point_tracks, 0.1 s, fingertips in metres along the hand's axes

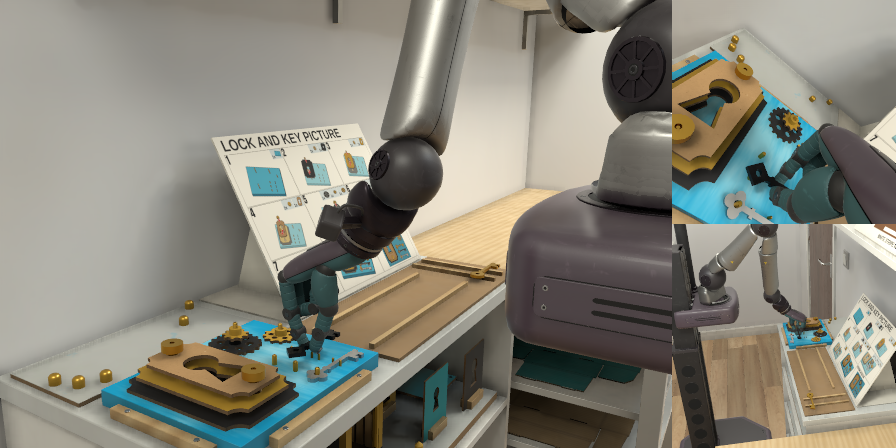R -31 138 762, 0 98 22, -84 -12 54, 0, tips 15 39 124, 16 55 125, 7 46 63, -10 43 56, -22 42 50. Base. Camera 346, 0 -98 -22
0: (308.6, 241.2, 0.736)
1: (316.2, 340.9, 0.757)
2: (302.5, 337.2, 0.767)
3 thumb: (0.015, 0.039, 0.124)
4 index: (0.016, 0.055, 0.125)
5 middle: (0.007, 0.046, 0.063)
6 ring: (-0.010, 0.043, 0.056)
7 little: (-0.022, 0.042, 0.050)
base: (0.000, 0.000, 0.000)

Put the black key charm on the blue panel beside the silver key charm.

0: (306.5, 245.4, 0.734)
1: (315.8, 344.6, 0.756)
2: (302.9, 340.5, 0.768)
3 thumb: (0.017, 0.050, 0.120)
4 index: (0.018, 0.043, 0.121)
5 middle: (0.007, 0.045, 0.063)
6 ring: (-0.011, 0.043, 0.055)
